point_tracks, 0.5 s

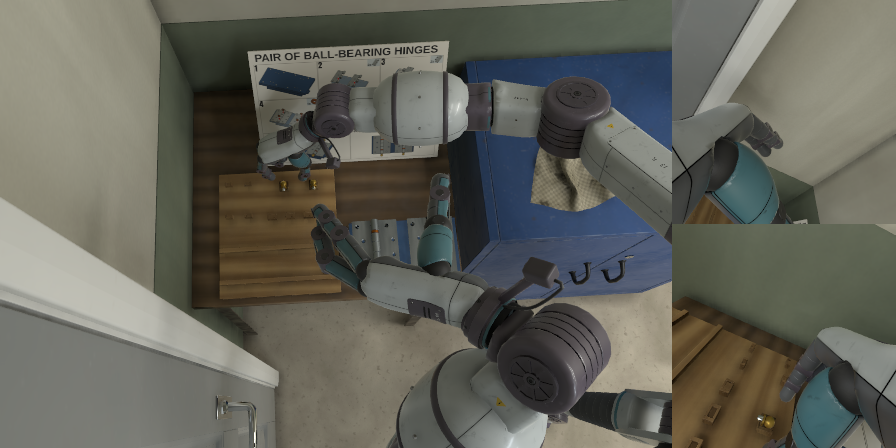R -124 -113 1406, -3 43 90, -100 -3 -2, 37, tips 22 11 153, 23 82 155, 8 54 93. L 53 -23 716, -18 -77 62, 96 -28 -7, 119, tips 21 14 152, 30 -130 154, 6 -130 154. Base. Camera 1385, 0 -29 -96
0: (277.9, 145.1, 1.298)
1: (293.1, 173.9, 1.407)
2: (268.3, 173.1, 1.406)
3: (0.022, 0.011, 0.153)
4: (0.023, 0.082, 0.155)
5: (0.008, 0.054, 0.093)
10: (406.4, 289.2, 0.642)
11: (438.7, 186.2, 0.711)
12: (323.6, 219.7, 0.721)
13: (0.021, 0.014, 0.152)
14: (0.030, -0.130, 0.154)
15: (0.006, -0.130, 0.154)
base: (0.000, 0.000, 0.000)

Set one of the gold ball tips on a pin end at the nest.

0: (278.8, 147.4, 1.309)
1: (288.8, 175.2, 1.419)
2: (273.3, 174.6, 1.418)
3: (0.022, 0.033, 0.153)
5: (0.008, 0.054, 0.094)
10: (408.2, 289.0, 0.641)
11: (440.4, 185.8, 0.710)
12: (325.0, 219.3, 0.720)
13: (0.021, 0.013, 0.152)
